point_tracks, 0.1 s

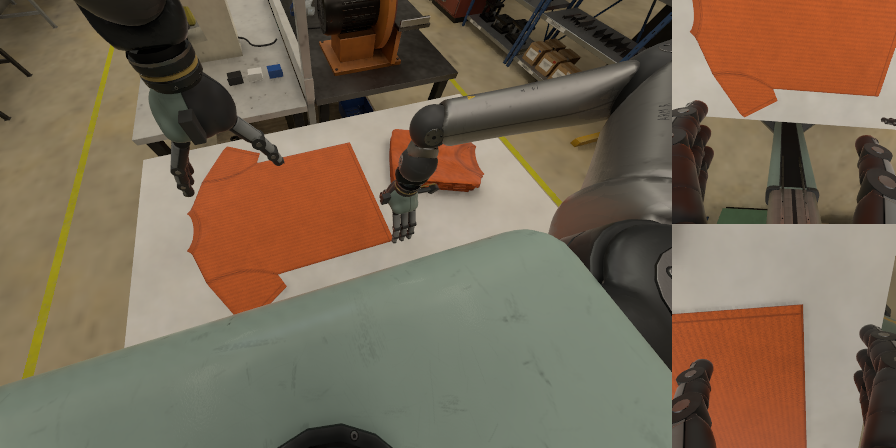R 170 -26 679, 0 43 90, 29 86 -42, 126, tips 0 -75 145, 23 74 147, 0 74 147, -23 74 147. L -173 -94 374, 0 45 90, 96 -26 13, 126, tips 0 76 145, 23 -74 147, 0 -74 147, -23 -74 147. Base. Camera 742, 0 -44 -90
0: (401.9, 192.5, 0.571)
1: (382.1, 195.0, 0.709)
2: (401.2, 235.9, 0.649)
3: (0.000, -0.075, 0.145)
4: (0.023, 0.074, 0.147)
5: (0.000, 0.074, 0.147)
6: (-0.023, 0.074, 0.147)
10: (189.5, 99.1, 0.267)
11: (274.6, 157.1, 0.384)
12: (185.5, 176.8, 0.365)
13: (0.000, 0.076, 0.145)
14: (0.023, -0.074, 0.147)
15: (0.000, -0.074, 0.147)
16: (-0.023, -0.074, 0.147)
base: (0.000, 0.000, 0.000)

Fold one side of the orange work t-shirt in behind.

0: (402.0, 192.7, 0.571)
1: (382.1, 195.2, 0.710)
2: (401.2, 236.0, 0.649)
10: (190.3, 102.2, 0.270)
11: (274.3, 158.2, 0.388)
12: (186.2, 178.9, 0.367)
